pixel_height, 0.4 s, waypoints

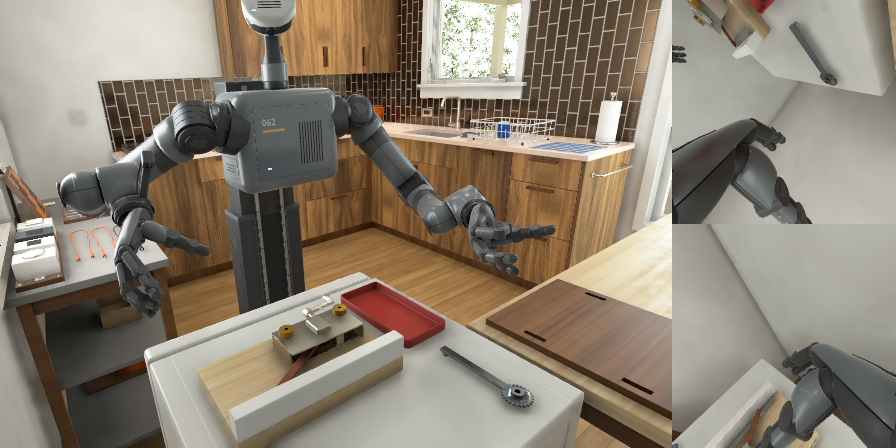R -253 269 566, 83 53 -19, -35 21 -91, 96, tips 17 -13 122, 29 106 124, 6 107 125, -18 107 121. L 307 271 620, 58 -18 -80, 76 -22 60, 96, tips 17 13 122, 29 -106 123, 6 -107 125, -13 -40 67. Camera 482, -1 33 94, 100 4 0

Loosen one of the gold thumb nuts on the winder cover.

R178271213 L521306117539495583500t500500500i500500500r500500500
